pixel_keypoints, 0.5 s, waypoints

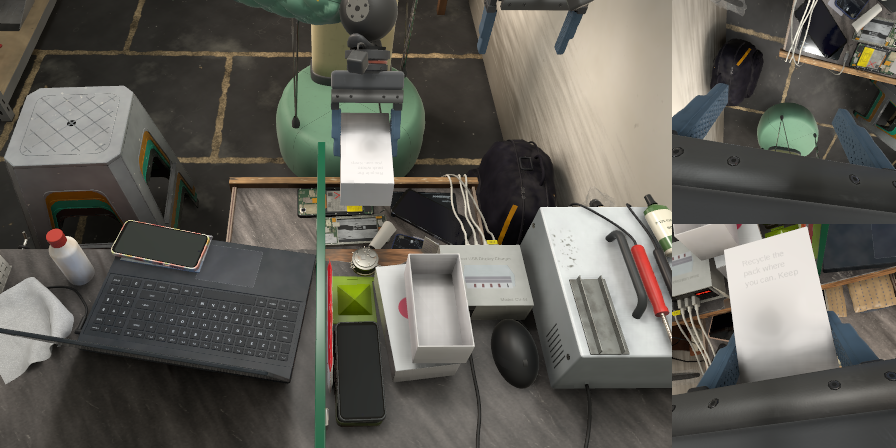R 47 -121 904, -1 97 25, -100 -1 -1, 79. L 285 -276 860, -1 58 82, -100 0 -2, 110. Camera 894, 2 -58 -82

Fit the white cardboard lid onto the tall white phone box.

R591320380620447385554447384 L709131500
